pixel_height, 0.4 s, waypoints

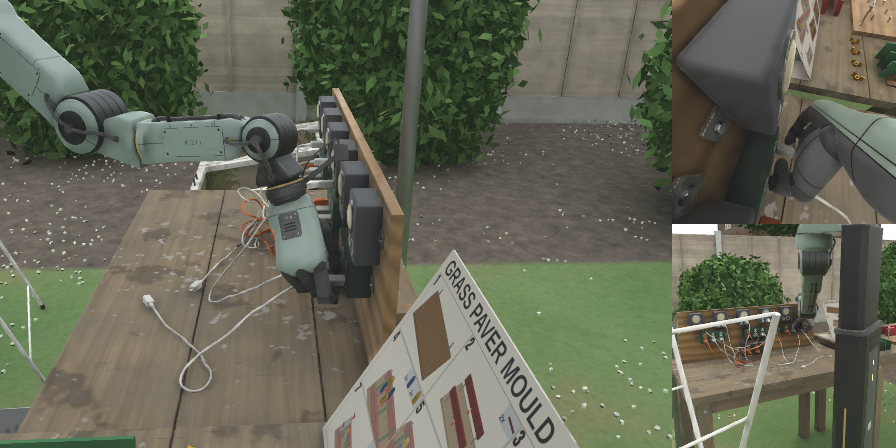R 15 483 914, 42 83 38, -3 43 -90, 15, tips 23 33 129, 23 81 130, 8 52 83, -14 50 73. Base. Camera 613, 1 38 92, 100 -3 0

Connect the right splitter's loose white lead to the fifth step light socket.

R332281132500500500499t500500500i499499501m500501506r500499506 B500500500
